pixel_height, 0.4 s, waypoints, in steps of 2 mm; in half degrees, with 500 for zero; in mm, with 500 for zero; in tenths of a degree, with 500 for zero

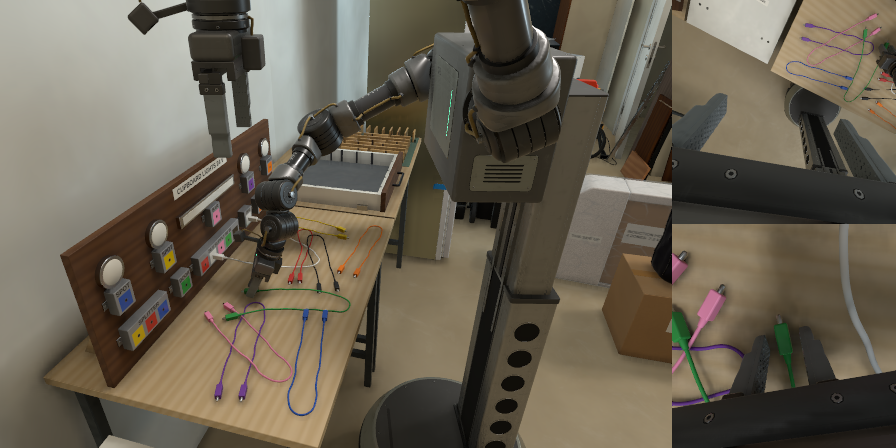R -229 736 964, -42 91 -2, -6 0 100, 32. L -131 172 552, 0 100 0, 2 0 100, 110. Base. Camera 1572, 0 49 87, 100 0 0

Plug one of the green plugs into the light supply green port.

R251287418500500500468 L233130700 B500500500
